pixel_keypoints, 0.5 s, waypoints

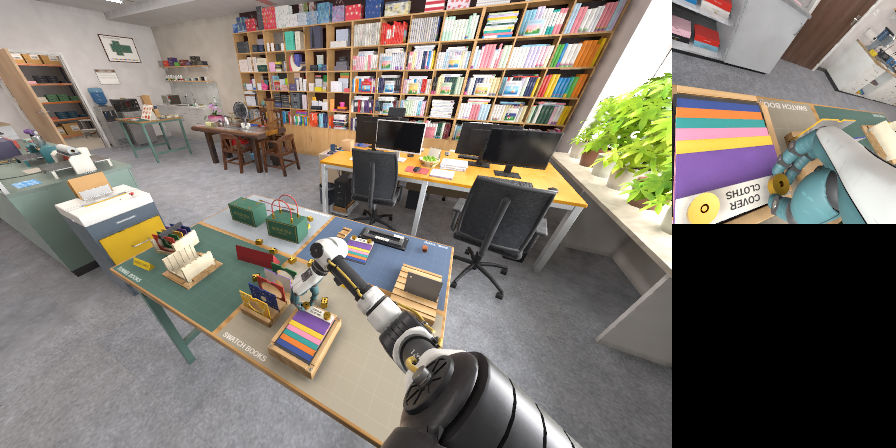R -100 270 757, 0 84 54, -94 19 -30, 16, tips 14 31 124, 24 63 126, 6 61 125, -10 40 63, -21 39 56. Base. Head -46 32. Camera 712, 0 -84 -54

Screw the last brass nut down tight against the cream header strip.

R467580499472621486467616513t503511497i499494498m500495498r500500495l500501496 B500500500 E501500
